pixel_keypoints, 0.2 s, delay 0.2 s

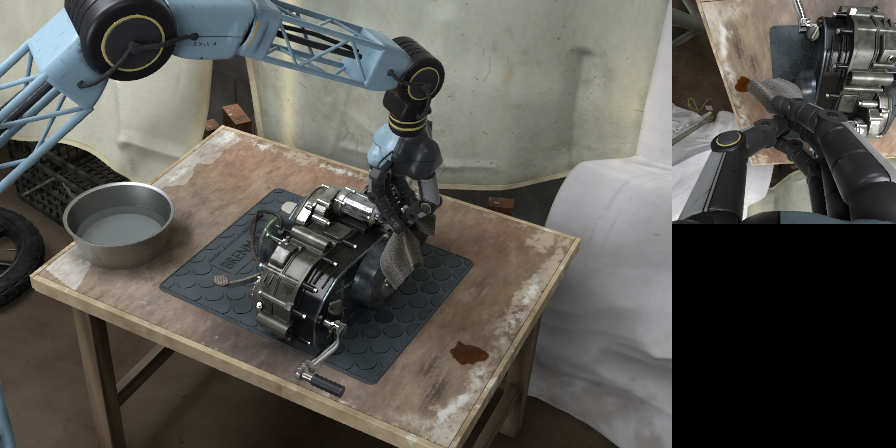R 116 -19 1677, 2 76 65, -80 -37 46, 0, tips 0 -9 174, 30 -8 173, 0 14 181, -30 -6 173. Camera 1810, 2 -80 -59

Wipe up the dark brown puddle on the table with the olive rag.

R591415501604504497594500498t500519490i500498499m500479491r500498499
